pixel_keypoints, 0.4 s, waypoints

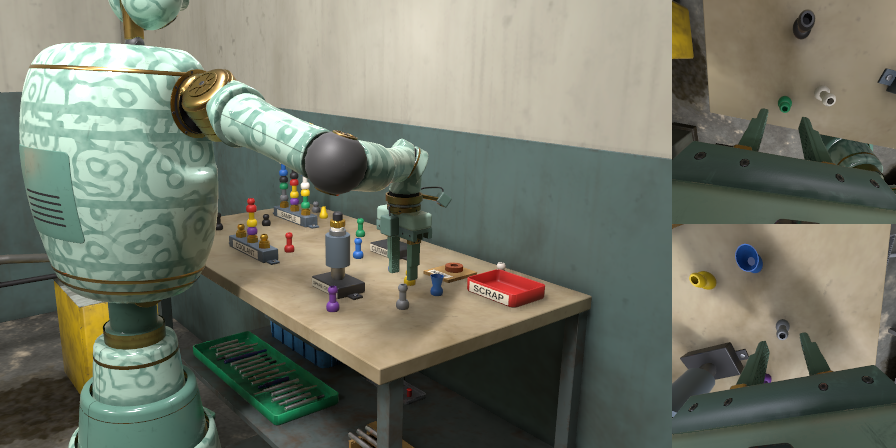R 130 89 1311, 1 97 26, 56 21 -80, 44. L -427 -42 1836, 0 97 25, 57 21 -79, 44. Base. Camera 1347, -1 -97 -25

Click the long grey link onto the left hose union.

R567513512555595511576608512 L341410500348479500338472500
